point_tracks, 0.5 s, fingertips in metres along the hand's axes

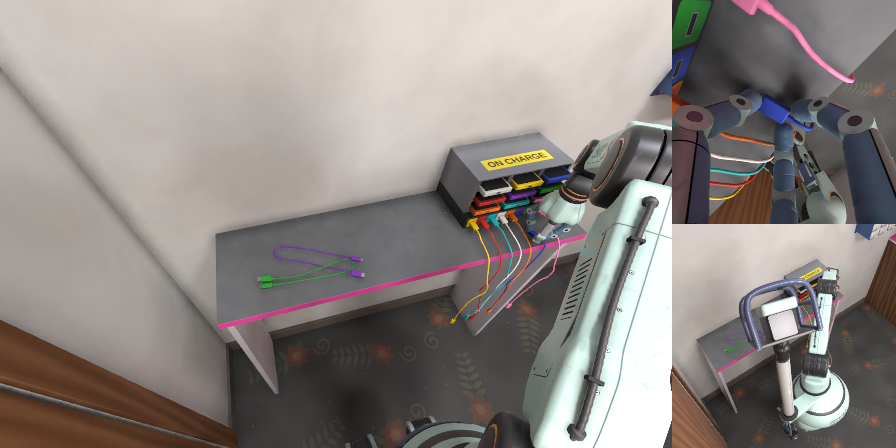R 558 29 832, -1 64 77, 35 72 -60, 25, tips 0 -30 149, 13 8 146, -13 7 147. Base. Head -15 50. Camera 1524, 0 -64 -77
0: (563.6, 203.2, 0.740)
1: (531.9, 227.6, 0.845)
2: (544.2, 239.6, 0.819)
3 thumb: (0.000, -0.030, 0.149)
4 index: (0.013, 0.008, 0.146)
5 middle: (-0.013, 0.007, 0.147)
base: (0.000, 0.000, 0.000)
head: (-0.263, 0.873)

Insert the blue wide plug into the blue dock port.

0: (563.1, 204.4, 0.742)
1: (531.4, 228.6, 0.848)
2: (544.4, 241.2, 0.819)
3 thumb: (0.000, -0.034, 0.143)
4 index: (0.014, 0.008, 0.146)
5 middle: (-0.013, 0.008, 0.147)
